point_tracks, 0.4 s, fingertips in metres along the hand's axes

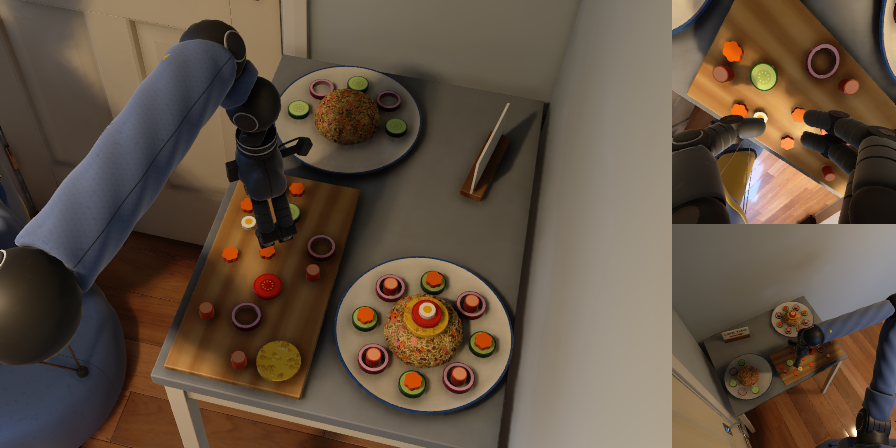R -116 -9 1386, -1 59 81, 37 75 -55, 43, tips 0 -33 158, 15 32 160, -15 32 160. Base. Camera 1181, 2 -60 -80
0: (258.7, 169.9, 1.289)
1: (257.1, 203.1, 1.403)
2: (269.8, 231.8, 1.369)
3 thumb: (0.000, -0.033, 0.158)
4 index: (0.015, 0.032, 0.160)
5 middle: (-0.015, 0.032, 0.160)
base: (0.000, 0.000, 0.000)

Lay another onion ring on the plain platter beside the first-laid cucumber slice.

0: (247.2, 210.2, 1.243)
1: (244.6, 243.0, 1.355)
2: (261.6, 271.8, 1.322)
5 middle: (-0.015, 0.031, 0.160)
